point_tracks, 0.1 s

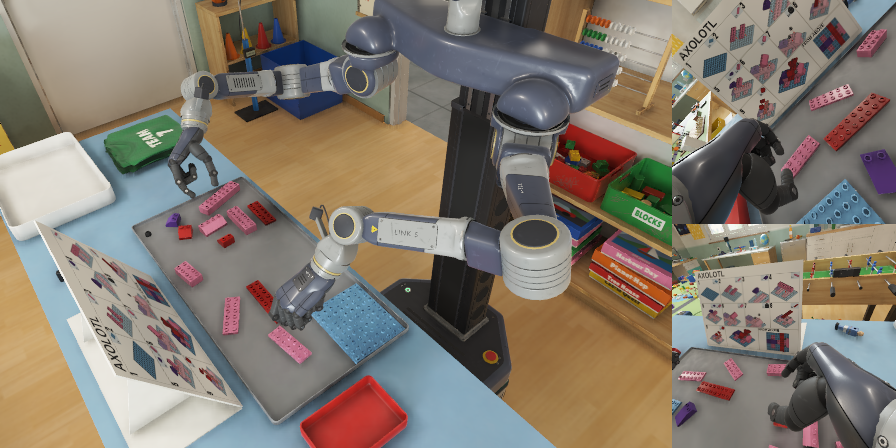R -303 -84 1160, 49 87 10, -80 49 -35, 26, tips 15 19 124, 15 75 125, 6 44 74, -10 40 66, -21 39 60. L -70 183 991, 4 75 66, 90 -32 31, 11, tips 18 -29 107, 18 -65 108, 6 -43 74, -10 -40 66, -21 -39 60. Base. Camera 1649, -4 -74 -67
0: (173.9, 139.2, 1.149)
1: (210.3, 181.3, 1.168)
2: (192.3, 190.6, 1.152)
3: (0.015, 0.019, 0.124)
4: (0.015, 0.075, 0.125)
5: (0.006, 0.044, 0.074)
6: (-0.010, 0.040, 0.066)
7: (-0.021, 0.039, 0.060)
10: (293.1, 275.7, 0.911)
11: (306.3, 314.8, 0.996)
12: (291.6, 320.8, 0.986)
13: (0.018, -0.029, 0.107)
14: (0.018, -0.065, 0.108)
15: (0.006, -0.043, 0.074)
16: (-0.010, -0.040, 0.066)
17: (-0.021, -0.039, 0.060)
base: (0.000, 0.000, 0.000)

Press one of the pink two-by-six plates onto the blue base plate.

0: (173.9, 139.3, 1.149)
1: (210.2, 181.4, 1.168)
2: (192.3, 190.7, 1.152)
10: (286.7, 279.6, 0.909)
11: (300.1, 317.6, 0.995)
12: (286.3, 325.3, 0.983)
14: (0.017, -0.065, 0.108)
15: (0.006, -0.044, 0.074)
